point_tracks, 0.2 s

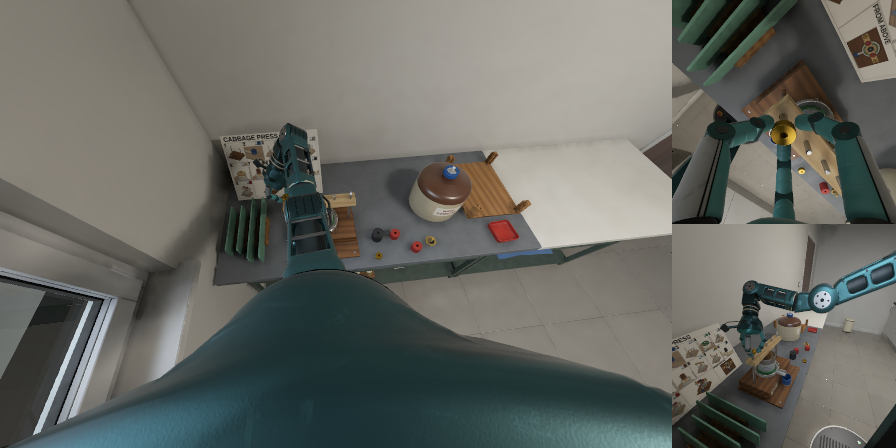R -184 -99 818, 0 50 87, 88 -41 23, 30, tips 0 -22 152, 21 12 152, -21 12 153. Base. Camera 913, 0 -50 -87
0: (277.4, 173.3, 0.714)
1: (278.3, 198.5, 0.812)
2: (291.1, 193.3, 0.824)
3: (0.000, -0.022, 0.152)
4: (0.021, 0.012, 0.152)
5: (-0.021, 0.012, 0.153)
base: (0.000, 0.000, 0.000)

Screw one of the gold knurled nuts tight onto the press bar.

0: (277.3, 173.0, 0.713)
1: (279.0, 198.5, 0.811)
2: (290.2, 193.1, 0.824)
3: (0.000, -0.021, 0.152)
4: (0.020, 0.011, 0.152)
5: (-0.019, 0.011, 0.152)
